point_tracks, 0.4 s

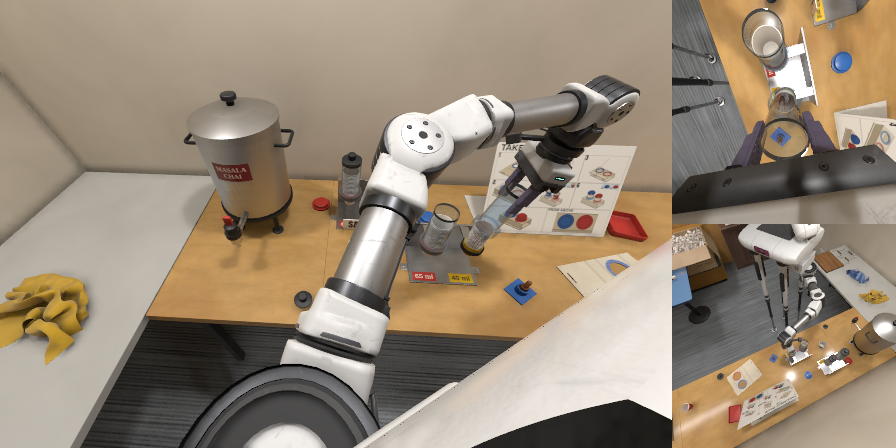R 397 -56 593, -18 65 74, 9 -74 67, 51. Base. Camera 703, 0 -67 -74
0: (550.6, 154.4, 0.504)
1: (514.6, 209.6, 0.570)
2: (503.6, 188.5, 0.617)
base: (0.000, 0.000, 0.000)

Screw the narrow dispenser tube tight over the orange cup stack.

0: (545.3, 158.1, 0.511)
1: (509.8, 211.3, 0.579)
2: (500.2, 192.0, 0.622)
